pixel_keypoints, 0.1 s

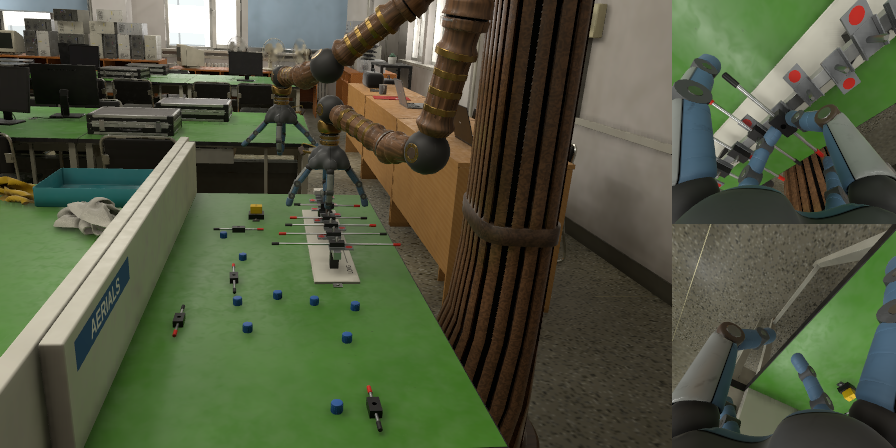R -219 -295 2327, -4 95 32, -3 31 -95, 39, tips 0 -30 179, 145 0 157, 0 29 179, -145 0 159. L -26 -66 1799, -4 95 31, -11 -31 94, 14, tips 0 16 177, 116 0 177, 0 -18 177, -116 0 177. Base. Camera 624, 4 -95 -31

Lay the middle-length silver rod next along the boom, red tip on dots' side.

R445343500445386498443390502t500500500i500500500m500500500r499500499 L492412501490468498491471505t500472480i501500500m500543465r500500500 B500500500
